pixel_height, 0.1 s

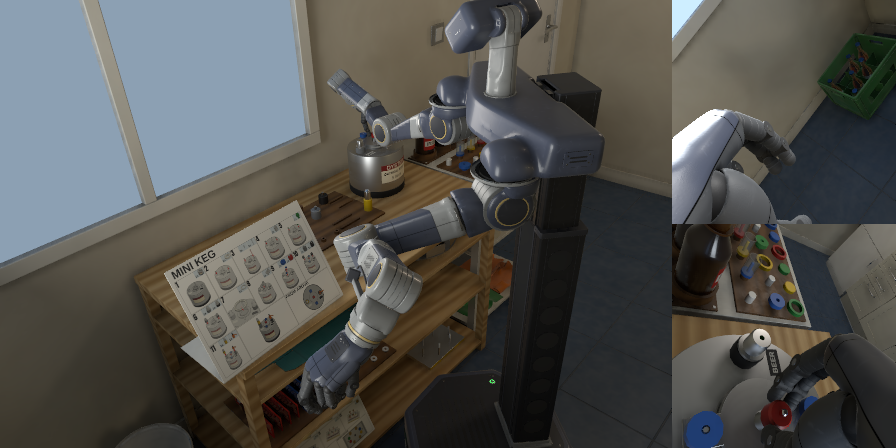R 77 759 1864, 0 100 0, 99 0 12, 18, tips 15 29 124, 24 62 126, 6 62 125, -10 43 55, -22 42 50. L -66 721 622, 0 100 0, 93 0 37, 45, tips 15 -17 124, 24 -76 126, 7 -77 125, -10 -40 66, -21 -39 60. Base. Camera 979, -4 52 85, 100 8 0

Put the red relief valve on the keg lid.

R373132217500493500504t500497500i500502500m500502500r500500500l501500500 L332396258500500500499t500500500i500500500r500500499l500500500 B500500500
